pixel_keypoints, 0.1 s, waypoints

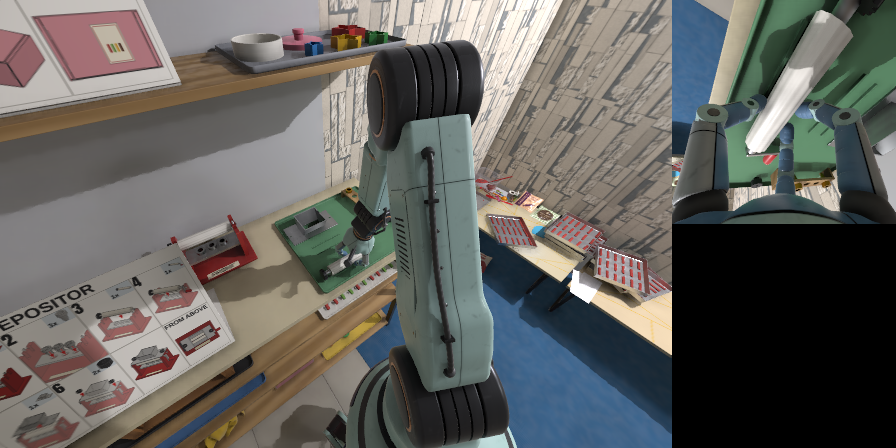R 52 102 817, -16 52 84, -56 -75 36, 32, tips 0 -30 147, 16 14 144, -16 14 143. Base. Camera 1543, 0 -69 -73

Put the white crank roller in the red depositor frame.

R523512482517546487511533481t500520492i495486496m505486496 B500500500
